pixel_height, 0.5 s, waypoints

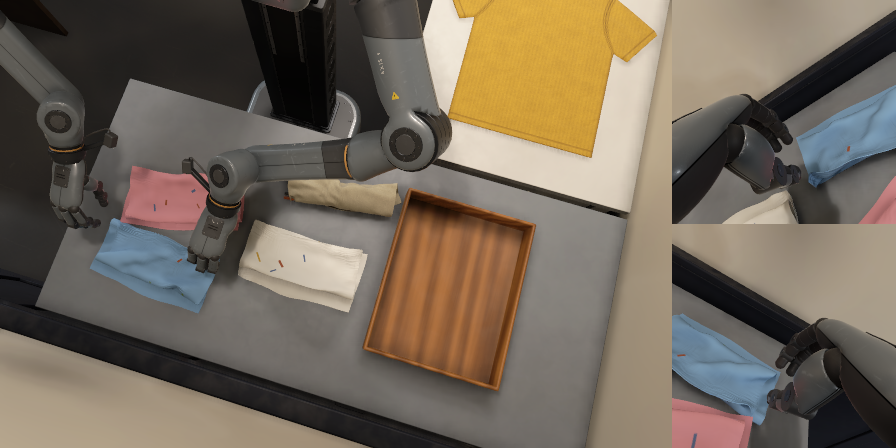R -511 1032 241, 10 97 -22, -32 -18 -93, 28, tips 17 24 123, 26 69 124, 6 69 125, -15 69 121. L -276 1040 161, -18 97 -13, 31 18 93, 28, tips 17 -24 124, 26 -69 125, 6 -69 125, -15 -69 121. Base. Camera 1165, 0 98 20, 100 0 0

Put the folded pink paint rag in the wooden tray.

R097207133502498501513t500492500i501508500m500508500r499508500 L206242126501498499512t500508500i501492500m500492500r500493500
